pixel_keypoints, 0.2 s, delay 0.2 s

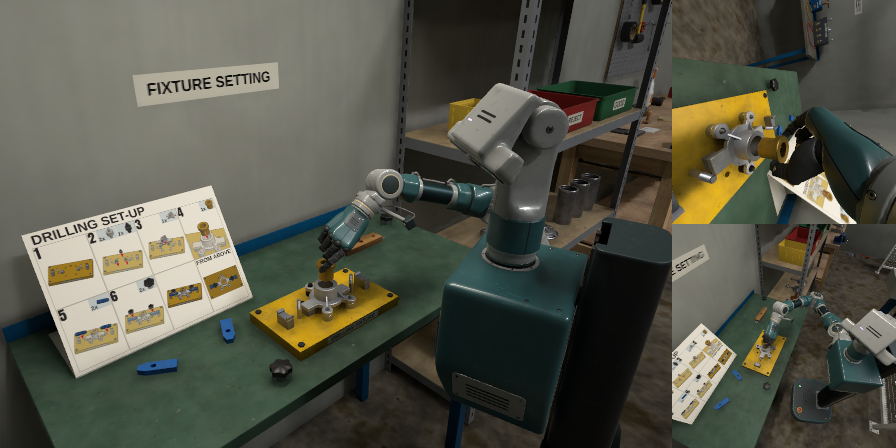R -18 89 1102, -54 68 50, -34 37 -86, 25, tips 16 21 124, 15 76 125, 6 45 63, -10 42 56, -22 42 51. Base. Camera 678, 0 -91 -42

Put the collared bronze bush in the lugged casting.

R520506502493553496490562508t501518496i502483497m500499501r500500500l500500500 B500500500
